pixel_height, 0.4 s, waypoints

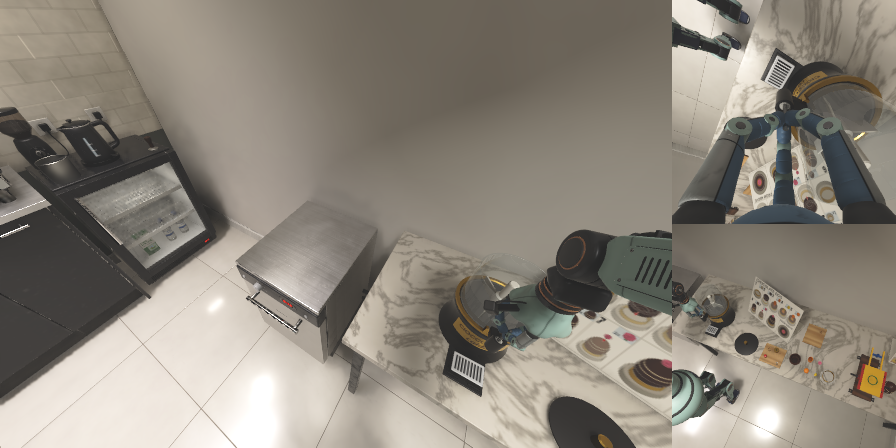R 367 493 194, 2 100 2, 52 -3 86, 0, tips 0 -6 145, 7 4 146, -9 5 146. Base. Camera 744, 0 68 74, 100 0 0

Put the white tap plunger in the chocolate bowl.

R504335237500500500504t499512493i481493488m520490486 B500500500
